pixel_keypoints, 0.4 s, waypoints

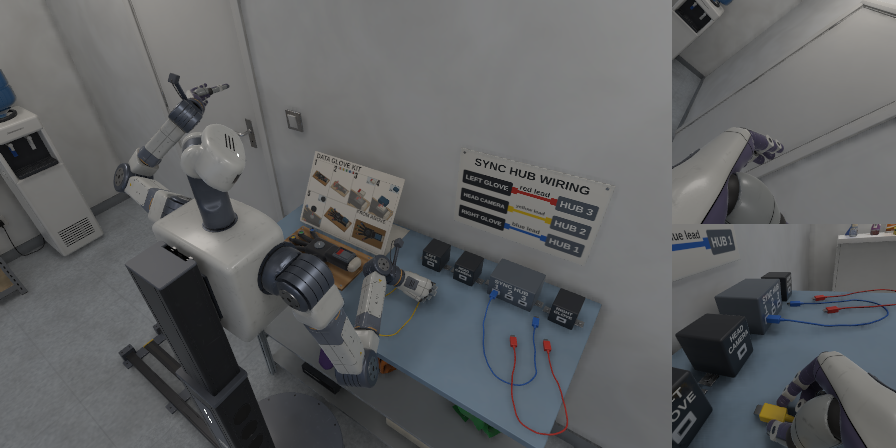R 311 210 1396, 50 27 82, 76 32 -57, 6, tips 15 32 125, 15 62 126, 6 44 74, -10 40 66, -21 39 59. L -395 -446 1359, 60 -56 57, 76 18 -63, 96, tips 15 12 123, 21 -106 124, 4 -106 125, -13 -107 122, -28 -104 102. Base. Camera 1068, -9 -78 -62

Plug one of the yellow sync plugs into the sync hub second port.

R580581493590588492594591496t500509497i501492497m500500495r500500496l501501497 L349316500 B500500500
